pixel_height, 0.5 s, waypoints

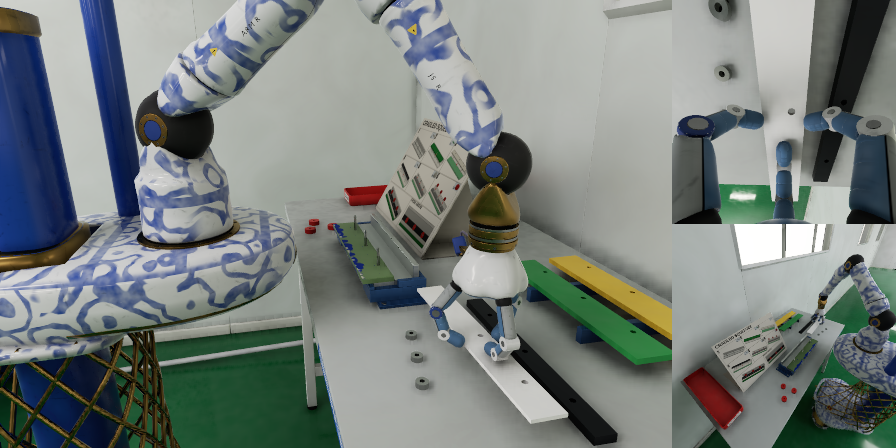R 186 364 565, -1 100 1, 94 1 -33, 39, tips 0 -33 135, 27 16 133, -15 9 129. Base. Camera 406, -1 30 95, 100 4 0

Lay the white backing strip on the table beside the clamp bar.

R482366012499500499485t500505497i495493496m500500500 B500500500
